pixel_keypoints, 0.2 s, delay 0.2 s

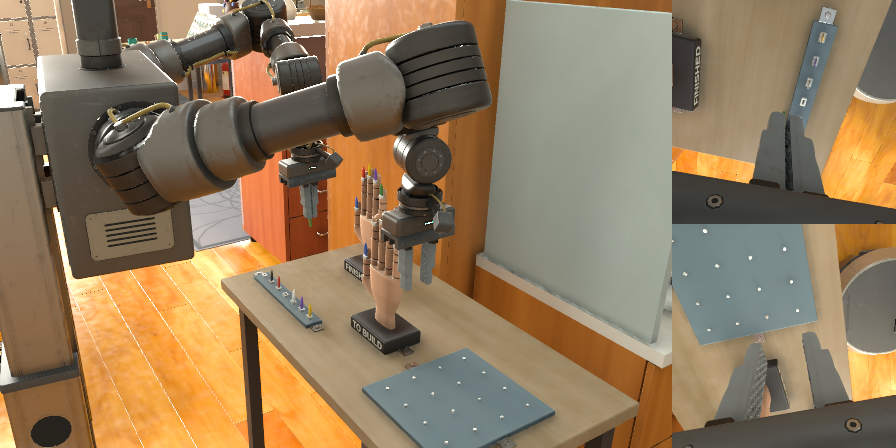R 129 89 1064, 1 92 39, -86 21 -47, 30. L -55 -26 1403, 5 91 41, -86 24 -45, 2. Base. Camera 749, -1 -92 -39

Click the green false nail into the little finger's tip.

R581477500 L502379435499466437511462440 B500500500
